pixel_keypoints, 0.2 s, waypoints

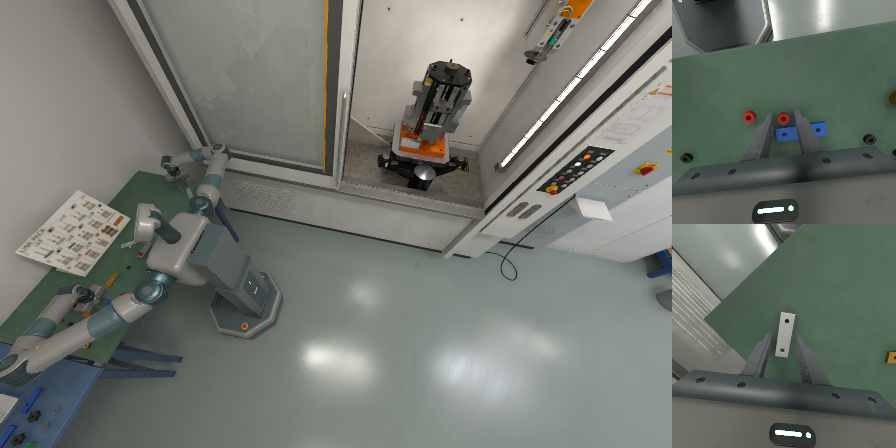R -1080 -254 1753, -5 52 85, -85 43 -31, 44. L -1244 451 1341, -5 53 85, -20 83 -52, 37. Base. Camera 1460, 5 -52 -85

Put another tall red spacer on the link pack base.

R343430500 L260611502273627502280612502 B500500500
